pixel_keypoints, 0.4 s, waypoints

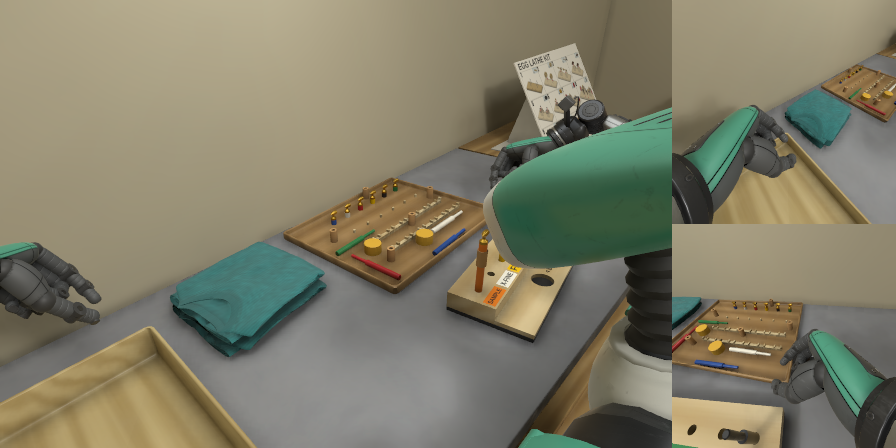R 372 -85 962, -44 90 1, -64 -32 69, 15, tips 15 26 124, 15 67 126, 6 44 73, -9 40 66, -22 39 60. L -284 92 496, 58 58 57, 39 43 -82, 11, tips 15 -28 125, 15 -65 125, 6 -44 74, -10 -40 66, -22 -39 60. Base. Camera 489, -7 -87 -48

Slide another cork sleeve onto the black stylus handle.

R625354533621431573610428564t500500500i500500500m500499500r500500500l500500500 L146533500252628504254608496t500500500i500500501m500500500r500500500l500500500 B500500500
